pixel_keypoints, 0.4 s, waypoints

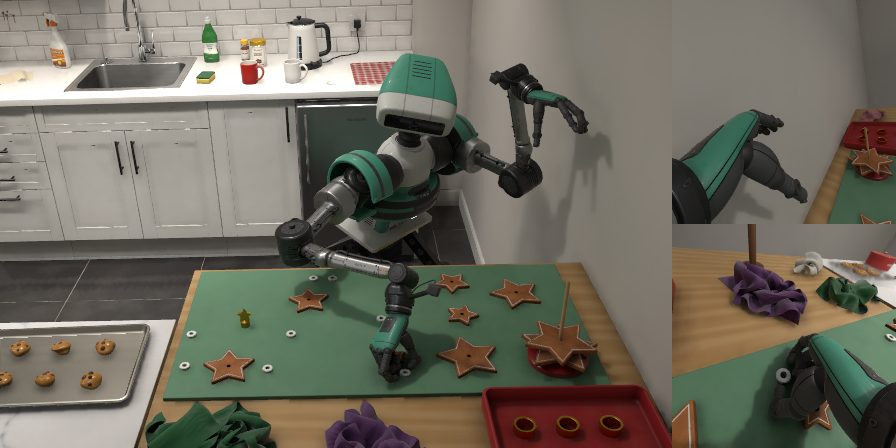R 150 335 1620, 33 93 17, -71 36 -61, 22, tips 17 21 106, 17 73 107, 6 44 74, -10 40 66, -21 39 60. L 537 -215 1798, 11 98 -18, -62 21 75, 96, tips 15 12 123, 21 -106 124, 4 -106 125, -12 -107 122, -28 -104 102. Base. Camera 1093, -3 -87 -49

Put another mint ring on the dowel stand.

R550653500572721499562733502t499505500i500496500m500500499r500500499l500500498 L710298499t500500500 B500500500
